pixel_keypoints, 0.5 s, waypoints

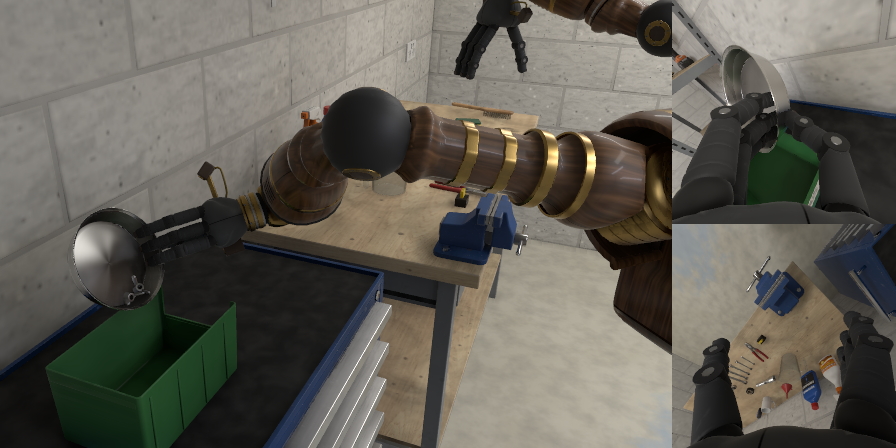R 336 -333 1298, -2 90 43, -92 15 -36, 126, tips 0 -75 145, 23 74 147, 0 74 147, -23 74 147. L -282 34 931, -92 33 -22, -21 7 98, 0, tips 0 8 144, 23 -14 147, 0 -6 147, -23 -10 145. Camera 639, 2 -90 -43

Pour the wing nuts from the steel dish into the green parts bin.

R664176499684262499628268499 L388508493308519472309522473t500482492i500515493m500515493r500509497
